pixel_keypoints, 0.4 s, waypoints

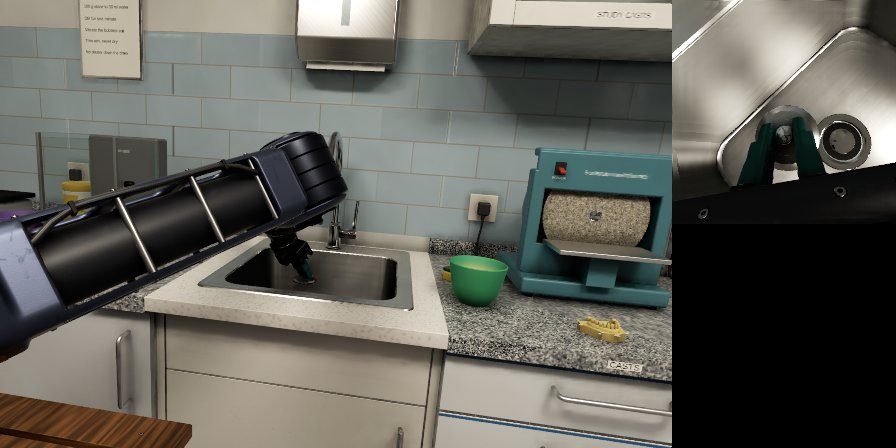R -89 138 1216, 35 72 60, 75 17 -64, 19. Camera 499, 6 -98 -19

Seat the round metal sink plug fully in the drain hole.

R452558491468600483473603492
